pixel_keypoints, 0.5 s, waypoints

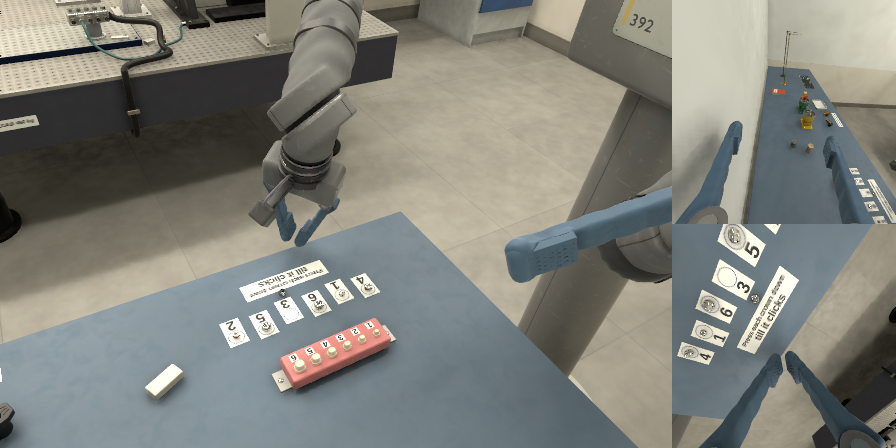R -61 12 784, -14 55 82, -93 -37 9, 6. L 143 62 271, -86 51 -4, -38 -58 72, 124. Camera 558, 6 -76 -65

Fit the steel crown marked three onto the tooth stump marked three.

R445469441464540452443547444
